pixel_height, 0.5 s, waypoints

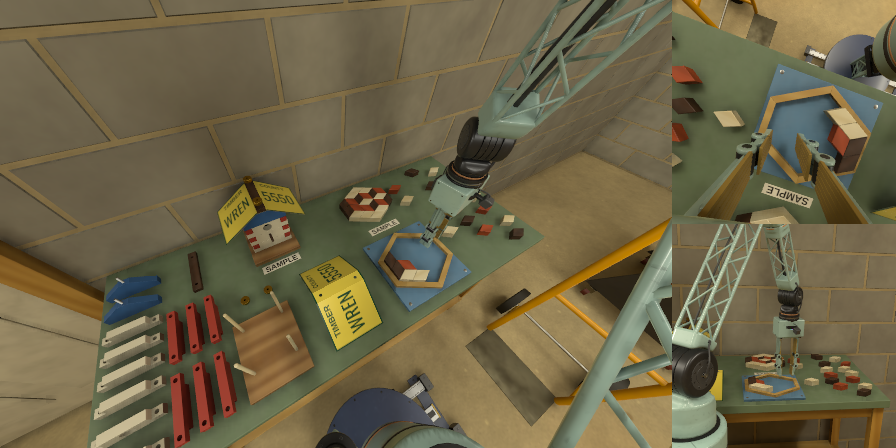R 315 591 442, -1 100 -1, -76 -2 -65, 46. Base. Camera 671, 0 77 64, 100 0 0

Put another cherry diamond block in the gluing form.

R456205078502454499500 B500500500
